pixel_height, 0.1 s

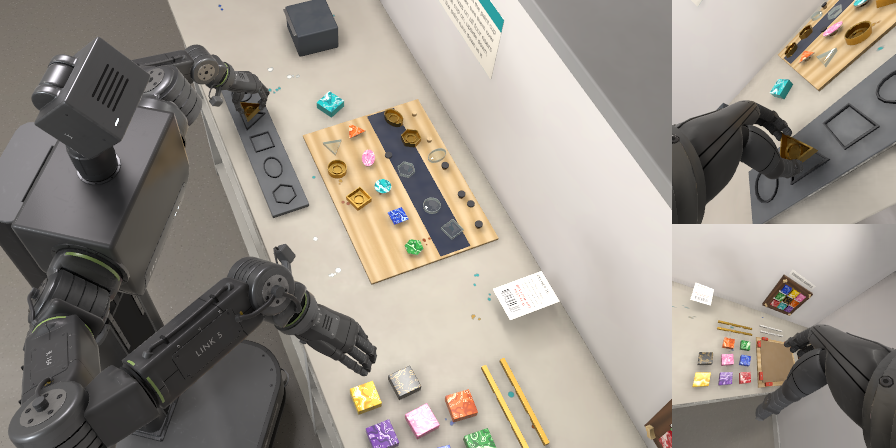R -16 1081 454, 0 100 0, 97 0 -24, 81, tips 13 -10 103, 18 89 104, 3 90 105, -11 90 102, -24 88 86. L -228 1469 1242, 1 100 0, -93 1 -37, 36, tips 13 -13 104, 20 -60 106, 5 -63 105, -9 -36 47, -18 -35 43. Base. Camera 1531, -1 85 52, 100 2 0

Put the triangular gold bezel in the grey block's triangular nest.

R336345450500500500500 L251107056500502500485t501491499i499505499m500504499r500501500l500500500 B500500500
